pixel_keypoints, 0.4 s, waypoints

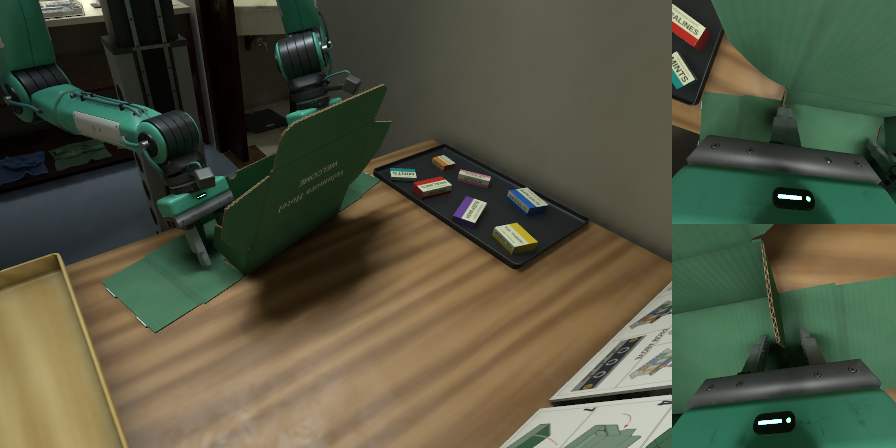R -207 48 753, 27 89 36, -64 45 -63, 46. L -10 -110 836, 26 90 37, -64 44 -63, 0. Base. Camera 1279, 4 -80 -61

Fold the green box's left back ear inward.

R355449503387538485376548518 L468326521482418520488413520 B500500500
